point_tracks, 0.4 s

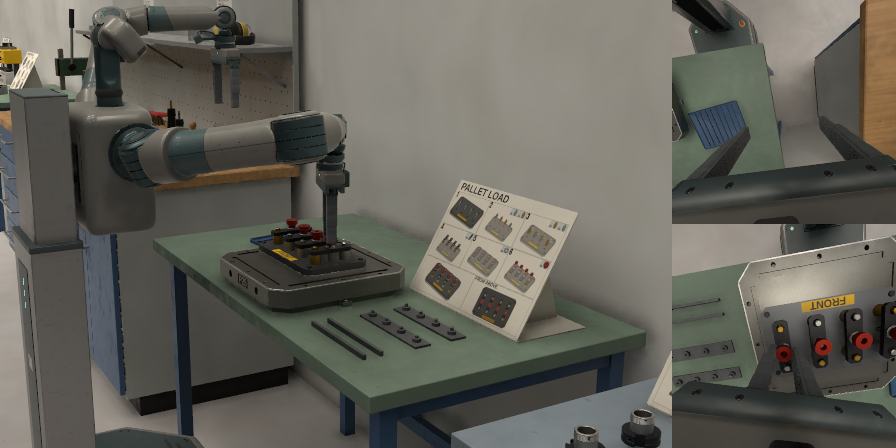R -15 30 2186, 0 97 24, -19 -24 95, 29. L -343 -382 2855, 0 97 24, -47 -21 86, 128. Base. Camera 703, 0 -97 -24
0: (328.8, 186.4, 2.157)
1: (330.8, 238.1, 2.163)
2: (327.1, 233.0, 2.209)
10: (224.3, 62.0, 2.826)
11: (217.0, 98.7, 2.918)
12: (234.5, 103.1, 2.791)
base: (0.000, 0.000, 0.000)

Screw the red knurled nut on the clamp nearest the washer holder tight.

0: (328.6, 186.4, 2.156)
1: (325.9, 236.3, 2.179)
2: (331.9, 234.7, 2.192)
10: (224.3, 62.0, 2.827)
11: (216.9, 98.7, 2.918)
12: (234.5, 103.0, 2.792)
